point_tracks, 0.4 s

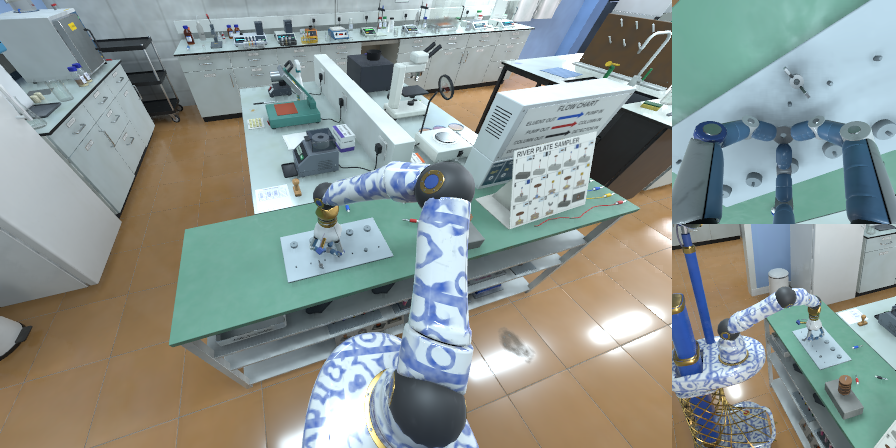R -25 91 860, 0 67 74, -73 -51 46, 18, tips 0 -18 132, 15 8 132, -14 8 132. Base. Camera 732, 0 -67 -74
0: (326.8, 226.5, 0.771)
1: (331.7, 252.1, 0.851)
2: (323.9, 246.0, 0.869)
3: (0.000, -0.018, 0.132)
4: (0.015, 0.008, 0.132)
5: (-0.014, 0.008, 0.132)
base: (0.000, 0.000, 0.000)

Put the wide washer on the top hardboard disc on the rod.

0: (345.6, 212.5, 0.736)
1: (347.3, 239.1, 0.821)
2: (341.8, 235.6, 0.831)
3: (0.000, -0.015, 0.130)
4: (0.011, 0.006, 0.130)
5: (-0.010, 0.005, 0.129)
